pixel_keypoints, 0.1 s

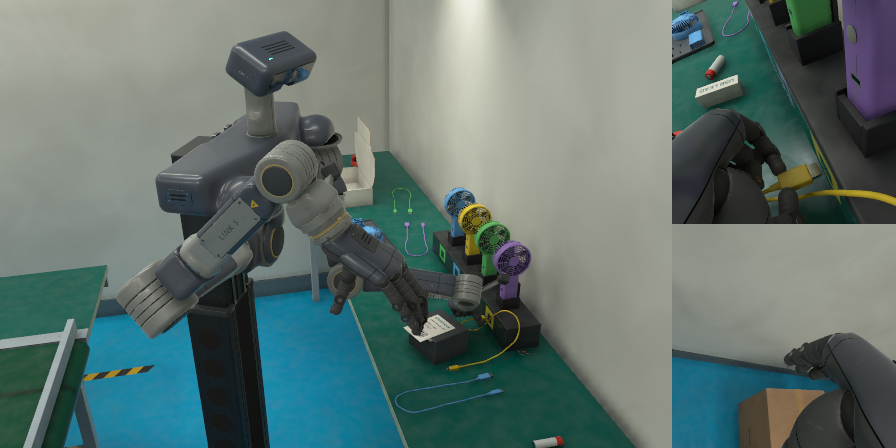R 57 123 883, 3 90 43, 96 9 -26, 96, tips 15 -12 123, 21 106 124, 4 106 125, -13 107 122, -28 104 102. L 390 269 1763, 36 79 49, 20 45 -87, 5, tips 19 -32 107, 18 -60 108, 6 -45 63, -10 -43 56, -22 -42 51. Base. Camera 1051, -4 -90 -43

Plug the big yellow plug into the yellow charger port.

R539515500500622500581637500 L627597501639647503638642499t500494497i501507496m500500500r500500500l500500500 B500500500
